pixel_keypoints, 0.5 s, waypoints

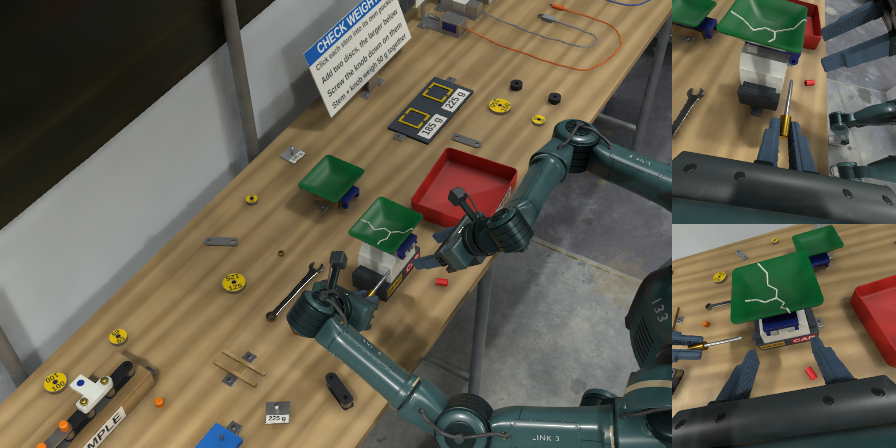R 175 49 1666, -56 18 81, 56 -63 54, 66. L 56 137 1627, 47 -4 88, 82 38 -42, 12. Base. Camera 1395, -6 -68 -73

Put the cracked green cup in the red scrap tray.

R613511516560549516583506515 L499622500534613501525607498 B500500500
